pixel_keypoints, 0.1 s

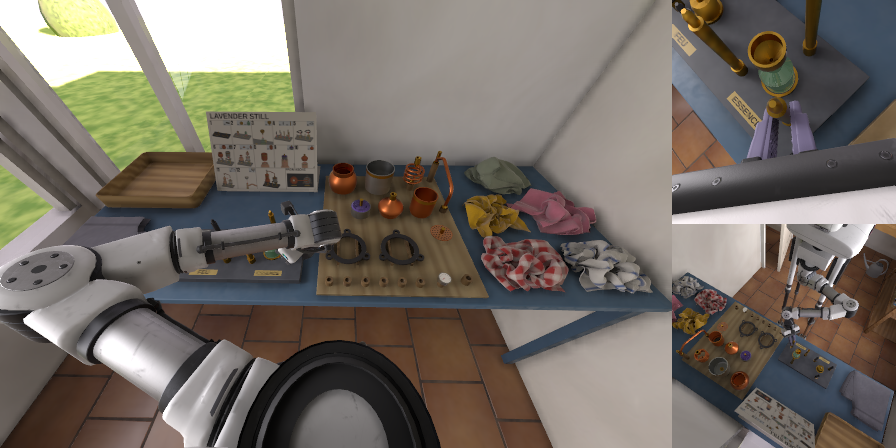R -139 69 637, -51 27 82, 57 -61 55, 15. Base. Camera 607, 0 -68 -74

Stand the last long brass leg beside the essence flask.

R467524507448540512453533499 B500500500
